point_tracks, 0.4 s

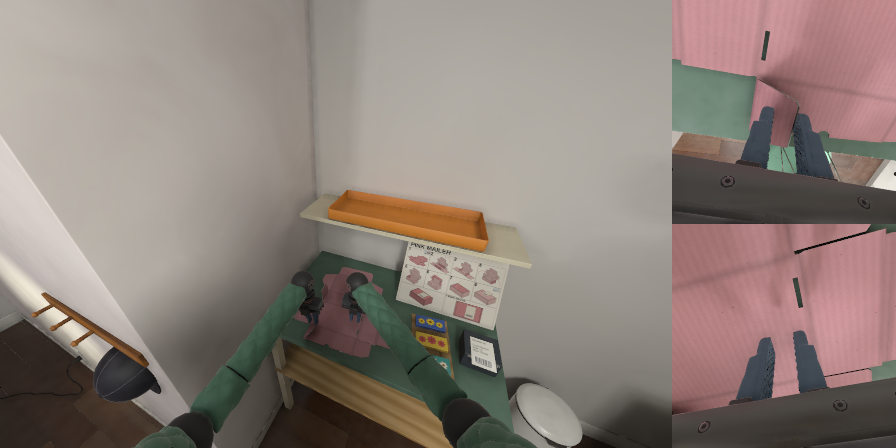R 83 412 1016, 0 86 51, 94 18 -30, 20. L -96 404 974, 14 88 46, 93 4 -37, 21. Base. Camera 909, 0 -86 -51
0: (355.2, 298.2, 0.955)
1: (349.7, 316.0, 1.022)
2: (358.5, 318.7, 1.010)
10: (306.5, 298.4, 0.920)
11: (316.5, 320.3, 0.967)
12: (307.8, 318.3, 0.982)
base: (0.000, 0.000, 0.000)

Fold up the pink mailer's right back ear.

0: (373.9, 289.7, 0.974)
1: (369.4, 308.4, 1.038)
2: (373.8, 309.7, 1.032)
10: (320.5, 289.9, 0.962)
11: (330.5, 312.1, 1.009)
12: (313.7, 307.2, 1.034)
